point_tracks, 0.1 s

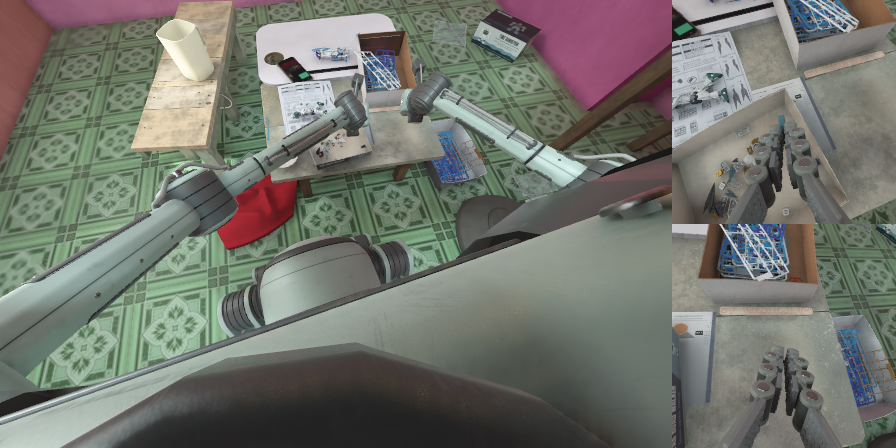R 227 -356 708, 10 -31 94, 99 11 -7, 3. L 54 -321 702, 9 -34 94, 99 -3 -11, 4. Camera 627, 0 -36 -93
0: (415.8, 103.1, 0.595)
1: (403.0, 110.1, 0.709)
2: (410.3, 110.7, 0.707)
10: (351.3, 116.5, 0.589)
11: (356.1, 120.4, 0.700)
12: (348.6, 121.0, 0.703)

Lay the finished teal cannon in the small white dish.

0: (408.3, 109.2, 0.561)
1: (394.3, 110.6, 0.670)
2: (401.1, 109.9, 0.668)
10: (342.2, 105.2, 0.564)
11: (353.7, 115.1, 0.675)
12: (347.3, 116.8, 0.681)
